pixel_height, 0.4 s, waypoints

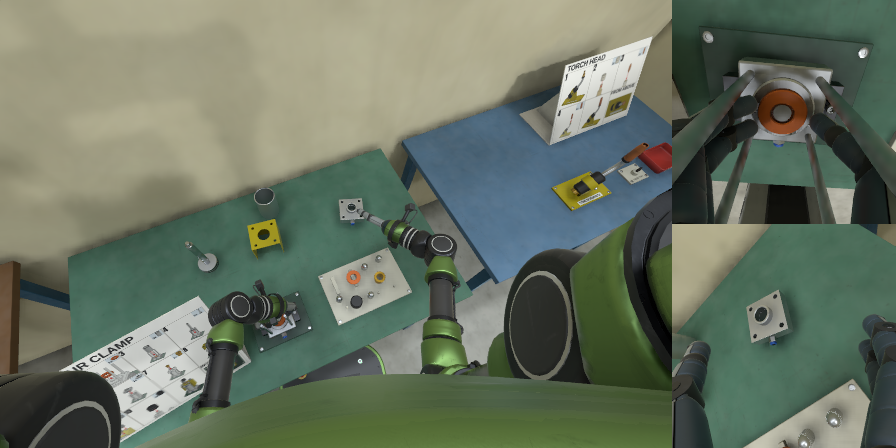R 143 854 448, -24 68 69, 91 41 -8, 126, tips 0 -75 146, 12 74 147, -12 74 147. L -171 936 166, 0 100 0, 92 0 40, 45, tips 0 31 146, 12 -31 146, -12 -30 146. Base. Camera 1001, 0 89 45, 100 0 0

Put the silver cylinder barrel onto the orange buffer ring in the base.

R381218147 L260309181504504500543t500522500i500478500m500477500 B500500500
